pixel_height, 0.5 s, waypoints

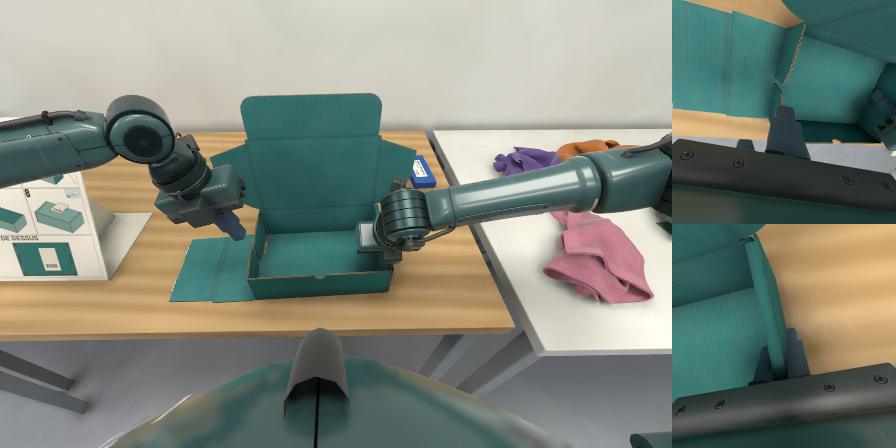R 90 454 361, -2 90 44, 100 0 6, 9. L -169 356 320, 25 96 11, 96 -26 6, 0. Base. Head -3 47. Camera 479, 0 72 69, 100 0 0

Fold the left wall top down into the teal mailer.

R378250018501501501491 L176241106495502486500 B500500500 E499500
